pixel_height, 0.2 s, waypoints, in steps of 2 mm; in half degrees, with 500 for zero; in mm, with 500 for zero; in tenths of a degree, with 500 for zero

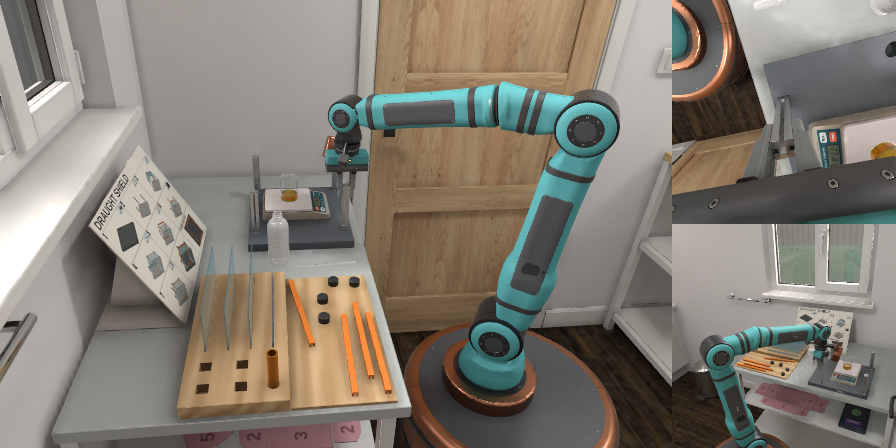R 42 636 1271, 0 100 0, -99 0 -11, 20. Base. Camera 1572, 1 50 87, 100 -2 0

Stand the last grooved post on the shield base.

R345195463501500501480 B500500500
